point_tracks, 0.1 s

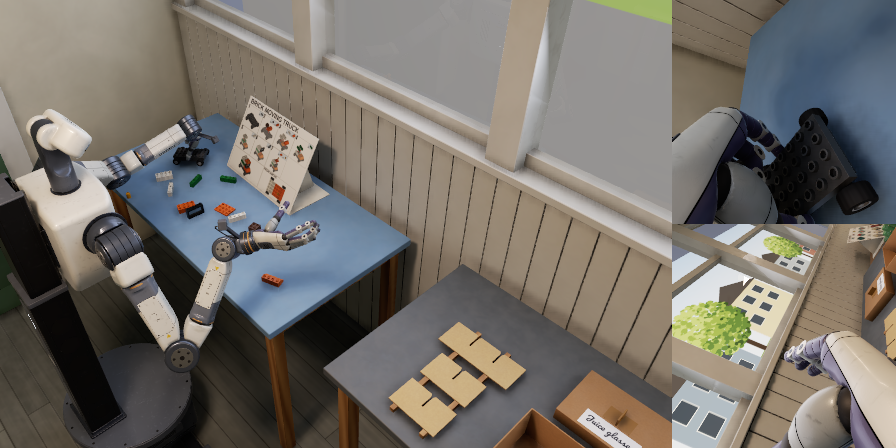R -99 -25 1646, 69 -68 23, 66 47 -59, 96, tips 15 -12 123, 21 106 124, 4 106 125, -13 107 122, -28 104 102. L -586 -290 2468, -36 68 64, -13 64 -75, 39, tips 15 -9 125, 15 -82 126, 6 -45 63, -10 -43 56, -22 -42 51. Base. Camera 1410, -2 -76 -65
0: (266.4, 244.4, 1.619)
1: (285.2, 204.0, 1.680)
2: (312.0, 223.9, 1.612)
3: (0.015, -0.012, 0.123)
4: (0.021, 0.106, 0.124)
5: (0.004, 0.106, 0.125)
6: (-0.013, 0.107, 0.122)
7: (-0.028, 0.104, 0.102)
10: (196.7, 128.3, 2.391)
11: (188.1, 155.4, 2.445)
12: (192.7, 147.3, 2.490)
13: (0.015, -0.009, 0.125)
14: (0.015, -0.082, 0.126)
15: (0.006, -0.045, 0.063)
16: (-0.010, -0.043, 0.056)
17: (-0.022, -0.042, 0.051)
base: (0.000, 0.000, 0.000)

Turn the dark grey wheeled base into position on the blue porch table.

0: (266.4, 244.4, 1.618)
1: (285.2, 204.0, 1.680)
2: (312.0, 223.9, 1.612)
10: (196.8, 128.6, 2.392)
11: (188.8, 154.7, 2.452)
12: (192.2, 148.6, 2.485)
13: (0.015, -0.024, 0.124)
14: (0.016, -0.068, 0.124)
16: (-0.010, -0.042, 0.056)
